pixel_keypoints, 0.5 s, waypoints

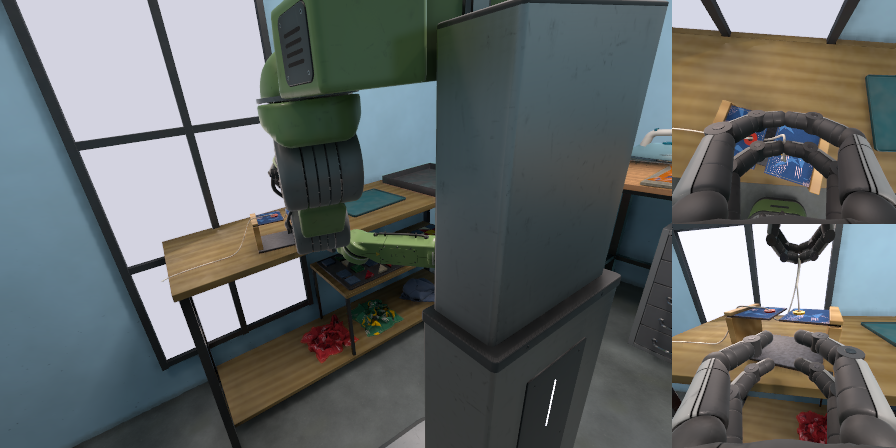R -94 10 1045, -62 -20 76, 78 -32 54, 23, tips 18 -19 146, 18 19 146, -18 19 146, -18 -20 146. L -189 -151 1147, -22 60 77, 83 -30 48, 0, tips 18 6 131, 18 -5 132, -18 -6 132, -18 7 132. Base. Camera 1290, -11 -92 -38

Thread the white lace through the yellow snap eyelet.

R492516500464507497477499503i500500500m500501500r500500500 L452411516t500491494i500514491m500514491r500485491 B500500500
